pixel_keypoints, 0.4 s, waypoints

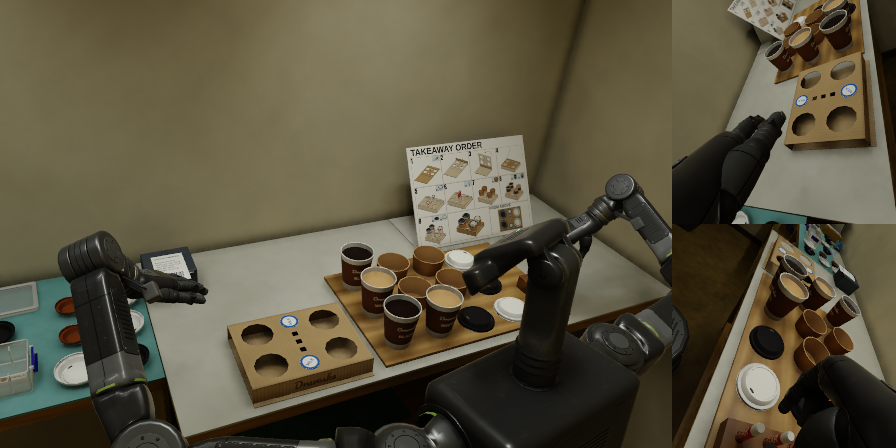R 562 101 1446, -7 86 51, -99 2 -17, 19, tips 15 23 124, 15 70 125, 6 43 74, -10 40 66, -21 39 59. L -308 181 1041, -7 85 51, -53 41 -75, 30, tips 56 -104 75, 26 -143 96, 4 -153 102, -18 -145 97, -40 -123 85. Base. Camera 933, 7 -85 -51

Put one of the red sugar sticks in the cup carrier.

R732523515724583514713583514t500500500i499500500m500500500r501500500l500500500 L321569500317661502336641498t500500500i500500500m500500500l500500500 B500500500
